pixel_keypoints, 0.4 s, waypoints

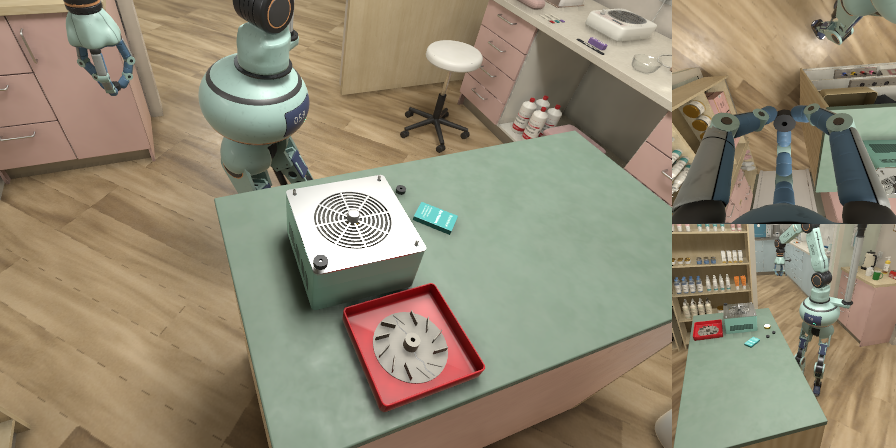R -470 -294 844, -7 67 74, 97 22 -11, 20, tips 0 -18 146, 16 9 146, -15 9 146. Base. Camera 1560, 7 -67 -74

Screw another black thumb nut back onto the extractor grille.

R256202500272289499283293501t500509496i487494493m514493493 B558513644
